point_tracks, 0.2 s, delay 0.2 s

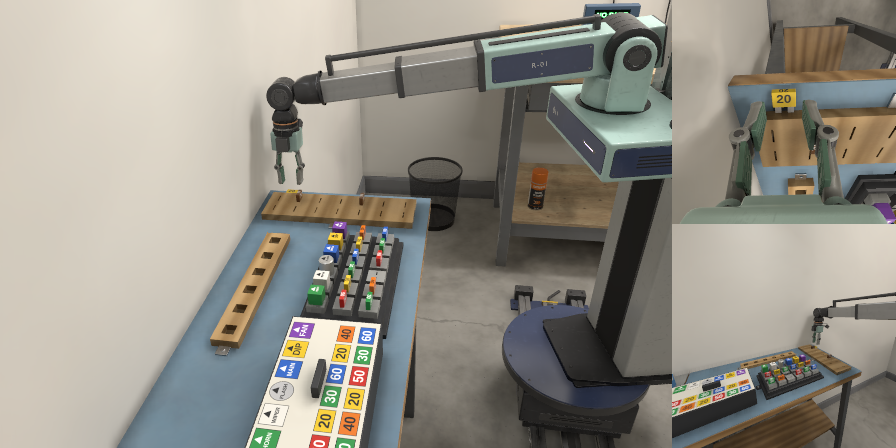R -121 -124 1527, 5 88 47, 98 6 -21, 38. Base. Camera 1588, -6 -84 -54
0: (285.5, 133.9, 1.470)
1: (279.3, 176.3, 1.533)
2: (300.1, 177.1, 1.521)
base: (0.000, 0.000, 0.000)

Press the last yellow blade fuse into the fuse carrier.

0: (286.4, 139.1, 1.481)
1: (280.0, 180.9, 1.543)
2: (300.7, 181.9, 1.531)
